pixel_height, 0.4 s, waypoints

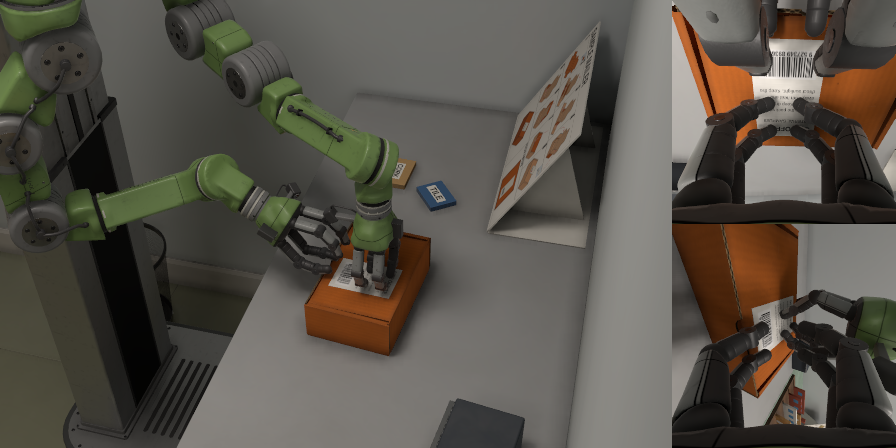R -52 1136 1253, 83 46 -32, 43 -89 -17, 31, tips 18 -24 147, 18 23 146, -18 24 146, -18 -24 147. L 23 1162 1220, 2 100 -1, 36 0 93, 19, tips 19 17 146, 18 -18 146, -18 -16 146, -18 16 147. Base. Camera 1253, -3 65 76, 100 4 0

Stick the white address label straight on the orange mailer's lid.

R320250121500502501501t500500500i500500500m500500500r500500499 L375275087501500502507t500502501i500496502m500490503r500506502 B500500500
